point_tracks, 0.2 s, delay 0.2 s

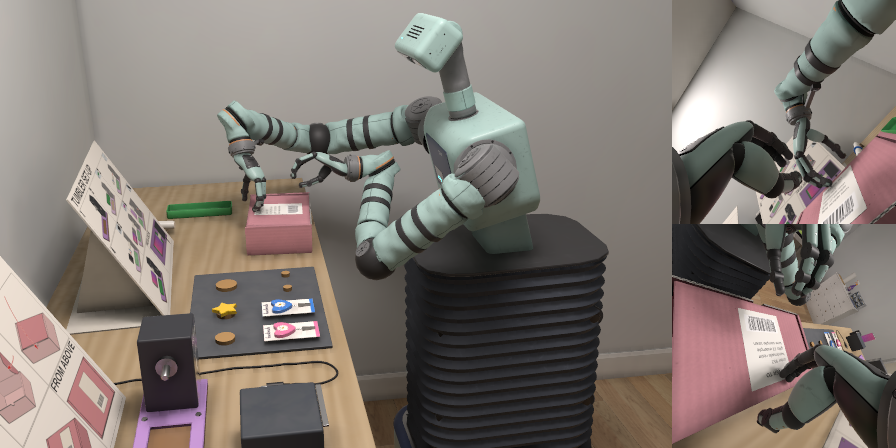R -204 -54 1847, -17 91 37, 59 40 -71, 48, tips 13 8 105, 15 68 105, 3 71 105. L -88 -107 1829, -80 60 3, 57 75 34, 18, tips 13 -25 104, 17 -55 105, 3 -55 105. Base. Camera 690, -3 -93 -36
0: (257.0, 153.8, 1.802)
1: (243.4, 195.6, 1.871)
2: (257.8, 206.2, 1.822)
3: (0.013, 0.008, 0.105)
4: (0.015, 0.068, 0.105)
5: (0.003, 0.071, 0.105)
10: (338.3, 148.2, 1.825)
11: (302.7, 184.3, 1.835)
12: (293.5, 172.3, 1.822)
13: (0.013, -0.025, 0.104)
14: (0.017, -0.055, 0.105)
15: (0.003, -0.055, 0.105)
base: (0.000, 0.000, 0.000)

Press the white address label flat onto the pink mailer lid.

0: (270.0, 155.3, 1.805)
1: (255.8, 196.5, 1.875)
2: (270.5, 207.5, 1.827)
4: (0.016, 0.069, 0.105)
10: (340.9, 144.1, 1.825)
11: (305.5, 180.4, 1.835)
12: (296.1, 168.0, 1.822)
13: (0.013, -0.024, 0.105)
14: (0.017, -0.056, 0.105)
15: (0.003, -0.054, 0.105)
